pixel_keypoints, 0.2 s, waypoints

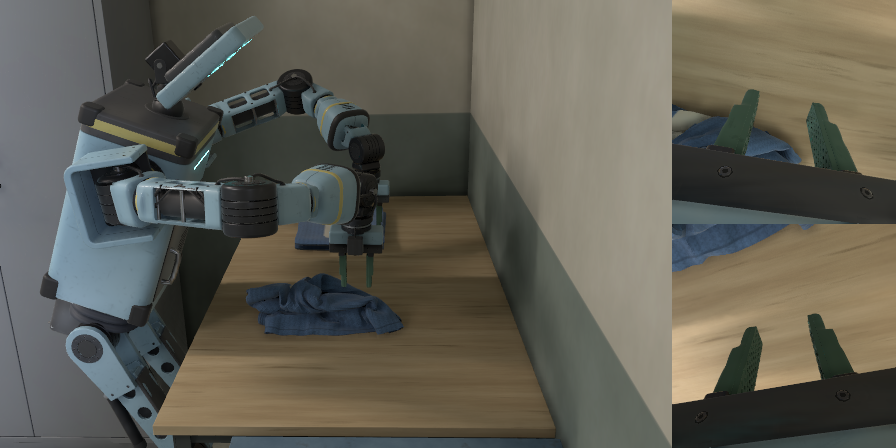R 45 122 1581, 1 94 35, 100 2 -9, 43. L 83 8 1903, 3 94 33, 99 0 -10, 44. Base. Camera 831, -3 -94 -34

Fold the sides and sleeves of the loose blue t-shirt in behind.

R520505498507583497536583498 L531436502545502502517502502 B499500500
